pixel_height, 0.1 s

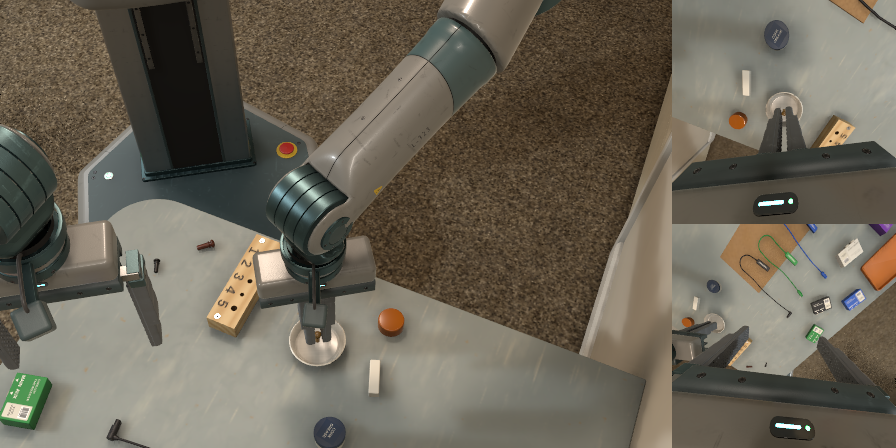R -252 734 363, 0 100 0, -98 0 -18, 128. L -26 918 468, 0 100 0, -98 0 -18, 8. Camera 956, 0 82 57, 100 0 0

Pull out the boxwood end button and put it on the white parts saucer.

R082341222500500500500 L316331032500500500492
